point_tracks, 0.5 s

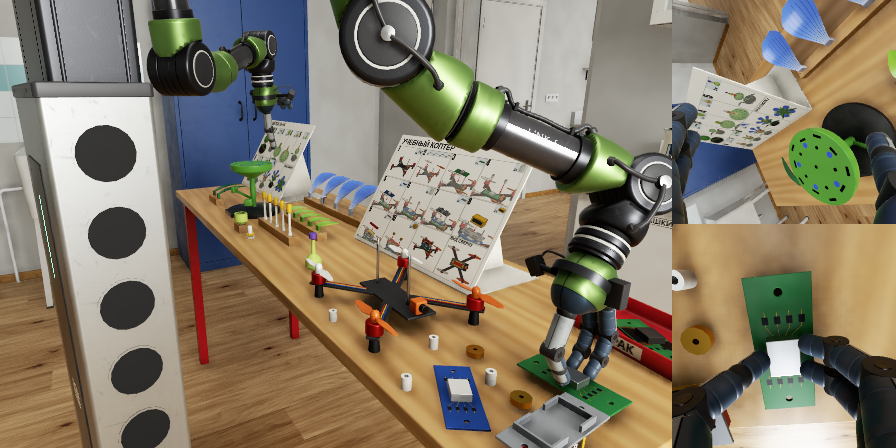R 298 182 569, 1 96 28, 86 -15 48, 22, tips 0 -19 145, 12 19 147, -12 20 146. L -166 -294 1333, 21 48 85, -21 87 -44, 126, tips 0 75 145, 12 -74 147, -12 -74 147. Base. Camera 1148, -1 -96 -27
0: (585.2, 279.1, 0.535)
1: (561.2, 372.6, 0.559)
2: (581.6, 362.5, 0.579)
3: (0.000, -0.019, 0.145)
4: (0.012, 0.019, 0.147)
5: (-0.012, 0.020, 0.146)
10: (264.5, 93.8, 1.231)
11: (272.0, 142.9, 1.301)
12: (284.9, 104.4, 1.366)
13: (0.000, 0.075, 0.145)
14: (0.012, -0.074, 0.147)
15: (-0.012, -0.074, 0.147)
base: (0.000, 0.000, 0.000)

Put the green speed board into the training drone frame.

0: (582.2, 212.1, 0.601)
1: (572.3, 298.3, 0.624)
2: (565.4, 289.8, 0.650)
3: (0.000, -0.012, 0.143)
4: (0.012, 0.013, 0.145)
5: (-0.012, 0.015, 0.145)
10: (264.3, 93.8, 1.232)
11: (271.8, 143.0, 1.301)
12: (284.7, 104.5, 1.366)
